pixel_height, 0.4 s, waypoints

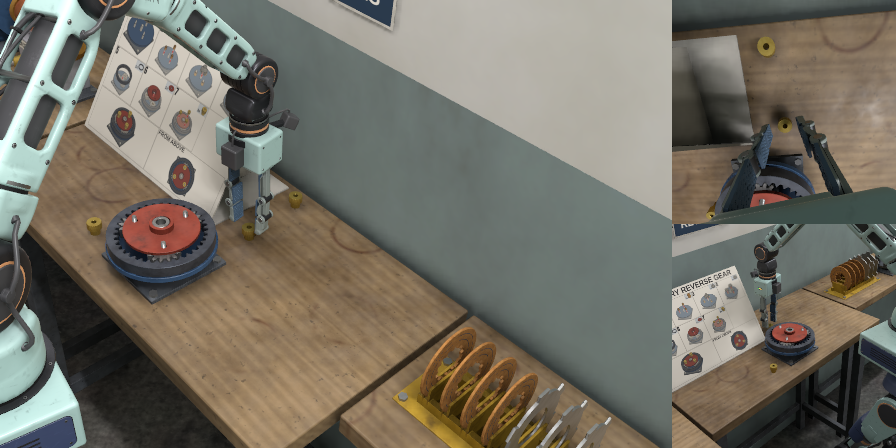R -88 883 1078, 0 100 0, 81 0 -59, 44. Base. Camera 934, 5 64 77, 100 -7 0

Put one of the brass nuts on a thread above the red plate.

R248221036500500500471 B500500500
